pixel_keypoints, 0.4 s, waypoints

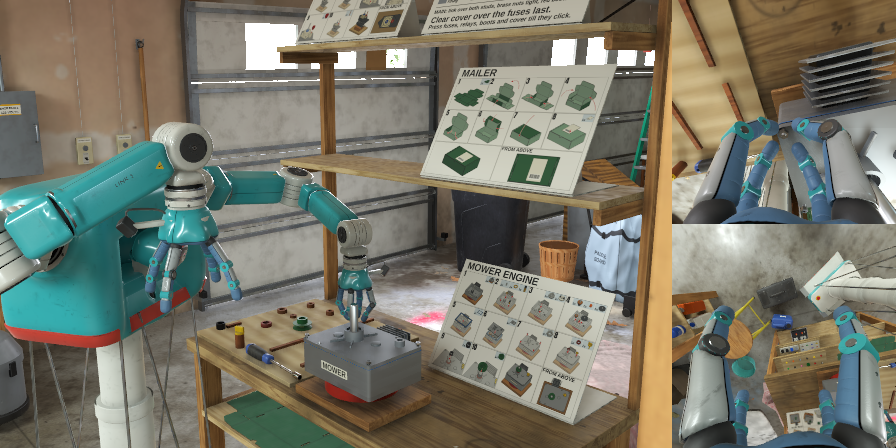R -214 97 1024, 2 98 22, 32 -21 92, 126, tips 0 -73 123, 72 0 123, 0 72 123, -72 0 123. L 49 231 1724, 2 98 21, 95 5 -30, 25, tips 0 21 124, 17 0 123, 0 -17 123, -22 0 124. Base. Camera 751, -2 -98 -21

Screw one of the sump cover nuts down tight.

R351478500i500500500r500500500 L518567500524632510512637490t500496499i500500500m500501500r505500499 B500500500
